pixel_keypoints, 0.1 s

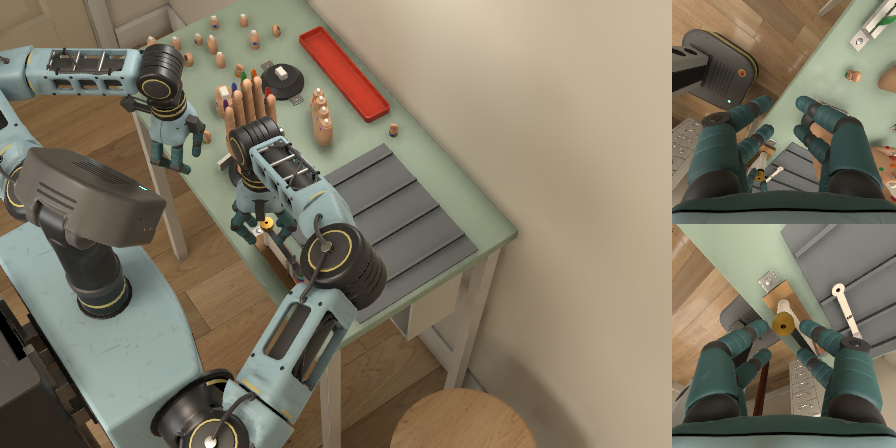R -120 9 1599, 0 61 80, 100 1 -1, 31, tips 19 -24 131, 19 24 131, -19 23 131, -19 -23 131. L -272 -119 1643, 1 53 85, 35 -80 49, 23, tips 19 20 131, 19 -20 131, -19 -20 131, -19 19 131. Base. Camera 2227, -1 -53 -85

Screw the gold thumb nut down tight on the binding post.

R428438500426515495447494505t500500500i500500500m500500500r500499500 L335334500t500500500i500500500m500501500r500500500 B500500500
